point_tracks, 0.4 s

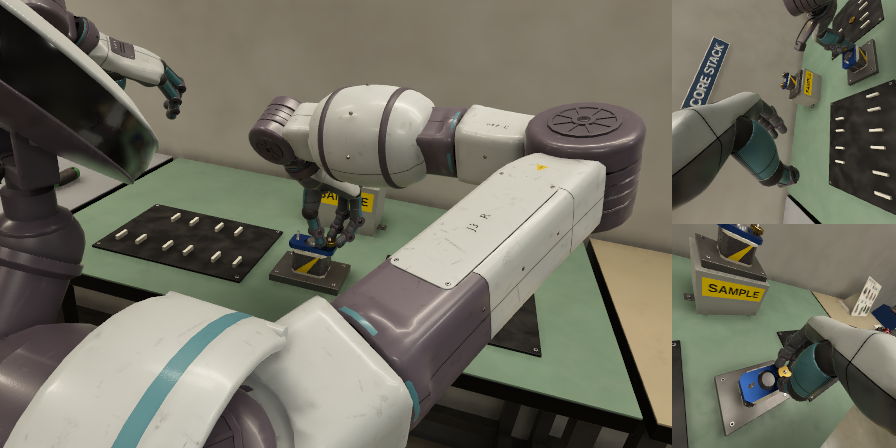R -15 24 982, -9 89 44, 88 -14 46, 14, tips 17 41 152, 35 74 154, 8 78 155. L -357 -212 961, -16 48 86, -93 21 -29, 68, tips 22 -14 154, 30 -102 155, 6 -102 155. Base. Camera 1412, 9 -89 -44
0: (332.8, 177.1, 0.929)
1: (319.2, 236.7, 0.974)
2: (334.9, 234.0, 0.990)
3: (0.017, 0.041, 0.152)
4: (0.035, 0.074, 0.154)
5: (0.008, 0.078, 0.155)
10: (133.3, 62.3, 0.857)
11: (120.0, 113.7, 0.948)
12: (168.6, 106.8, 0.974)
13: (0.022, -0.014, 0.154)
14: (0.030, -0.102, 0.155)
15: (0.006, -0.102, 0.155)
base: (0.000, 0.000, 0.000)

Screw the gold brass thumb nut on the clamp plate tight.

0: (332.9, 176.9, 0.927)
1: (322.9, 236.1, 0.976)
2: (332.5, 234.8, 0.984)
3: (0.029, 0.063, 0.144)
4: (0.032, 0.063, 0.150)
5: (0.008, 0.064, 0.148)
10: (133.1, 62.3, 0.856)
11: (119.8, 113.7, 0.947)
12: (168.7, 106.8, 0.973)
15: (0.006, -0.103, 0.155)
